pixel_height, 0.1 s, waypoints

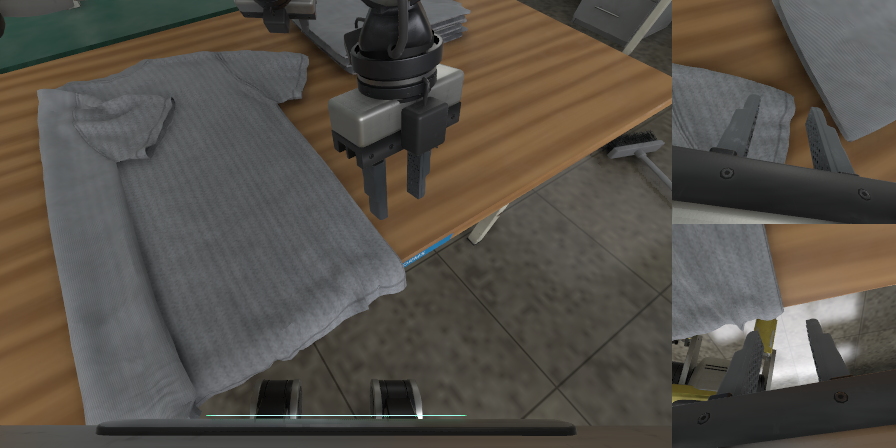R 67 276 216, 14 97 -22, 84 0 54, 42. L -81 275 595, 4 72 69, 100 0 -6, 44. Base. Head 0 57. Camera 375, 0 84 54, 100 0 0

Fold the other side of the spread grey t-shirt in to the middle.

R396199095500500501500 L289023096499501500500 B500500499 E500499
